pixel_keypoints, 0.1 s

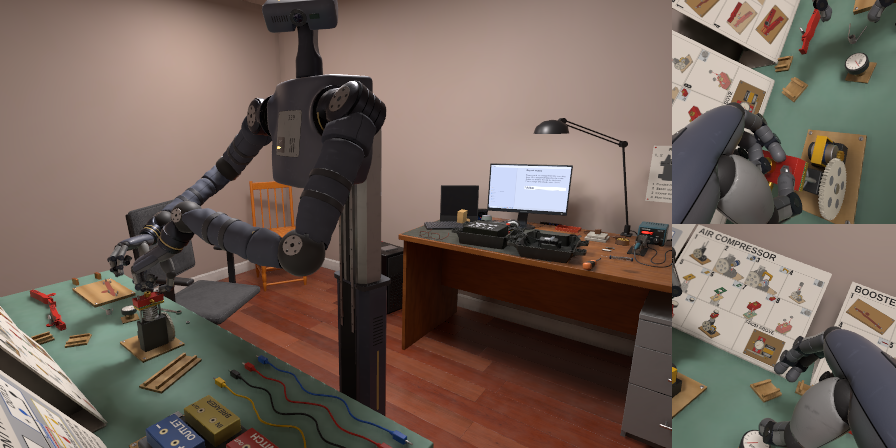R -586 141 1182, 7 92 -38, -53 -29 -80, 46, tips 15 16 124, 24 77 126, 7 77 126, -10 40 66, -21 39 60. L -440 172 1019, 3 97 24, 100 -2 -2, 4, tips 18 -33 106, 18 -61 108, 6 -43 74, -9 -40 65, -21 -39 59. Base. Camera 1383, -2 -97 -23

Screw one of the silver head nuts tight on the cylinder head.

R299513500306575503282568498t500500500i500500500m500501500r500500500l500500500 L315534501325603503318604497t500496500i501505500m500500500r500500501l500500500 B500500500
